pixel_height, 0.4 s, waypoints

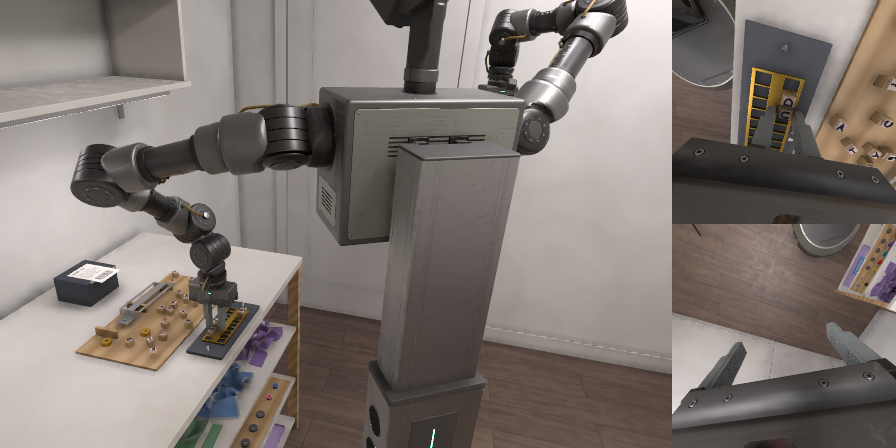R 482 251 1386, 0 100 0, -96 0 -30, 110. L -280 710 977, 0 100 0, -97 0 24, 24. Base. Camera 742, 2 39 92, 100 -4 0

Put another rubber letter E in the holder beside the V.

R490126491 L199313070500478500500 B500500500
